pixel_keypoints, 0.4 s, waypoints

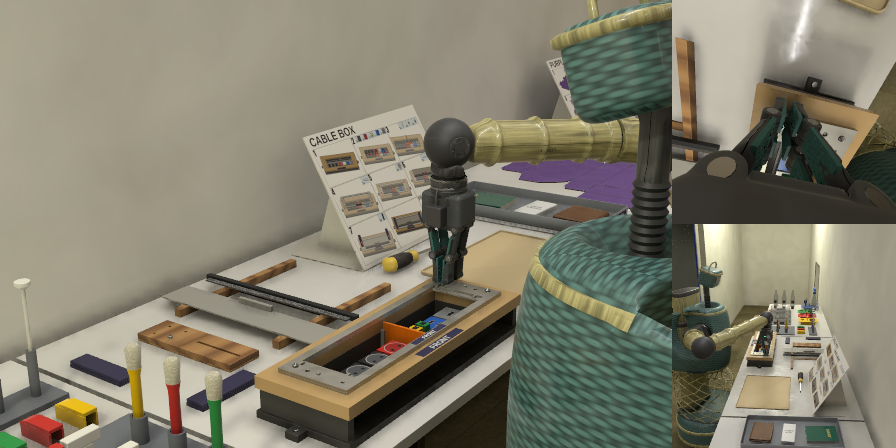R 198 83 1725, 3 95 30, 77 17 -61, 7. Base. Camera 698, -2 -95 -30

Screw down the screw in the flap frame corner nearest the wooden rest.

R613473496611568496612573495 B501500500
